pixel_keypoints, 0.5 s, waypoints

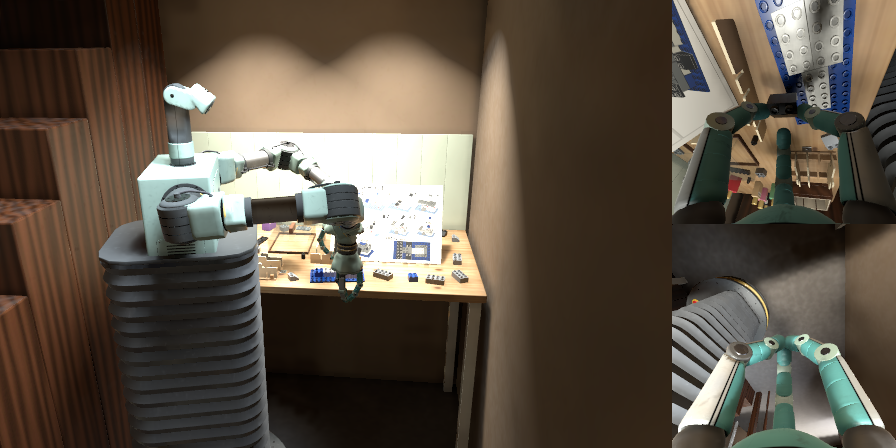R 34 221 1581, 1 94 34, 61 27 -75, 0, tips 0 -6 146, 5 6 147, -8 5 147. L -14 101 1860, -12 87 49, 23 50 -83, 30, tips 0 25 147, 22 -13 147, -16 -10 144. Base. Camera 810, -1 -94 -34

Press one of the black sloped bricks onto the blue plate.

R510553500t500503499i495497498m504499498 L492501500492547508499541496t500496499i495506498m500500500 B501500500
